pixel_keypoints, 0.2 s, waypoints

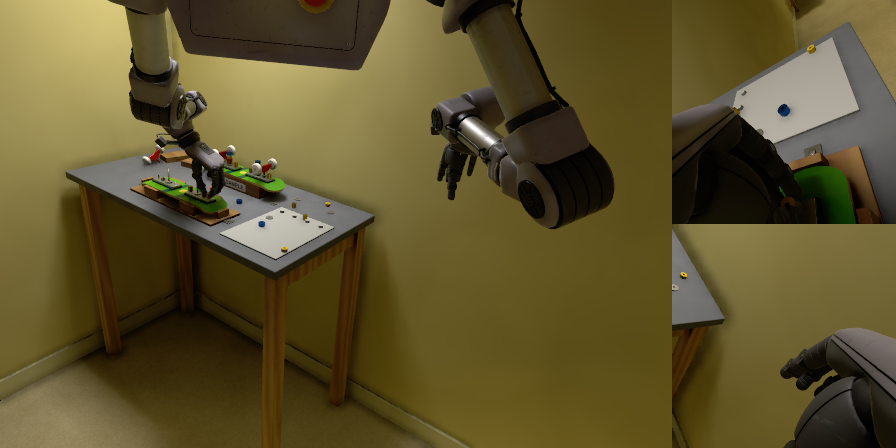R 255 -88 1041, -8 90 43, 9 -42 90, 96, tips 15 -12 123, 26 105 124, 5 106 125, -16 106 122, -40 102 103. L -362 -91 1295, -8 90 43, -96 -18 20, 5, tips 16 -37 124, 21 -57 125, 5 -56 125, -12 -41 58, -27 -39 53. Base. Camera 1348, 8 -90 -43

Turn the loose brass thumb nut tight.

R620364500 L372390500370451499375452500t500488496i500505498m500505497r500500499l500500499 B500500500
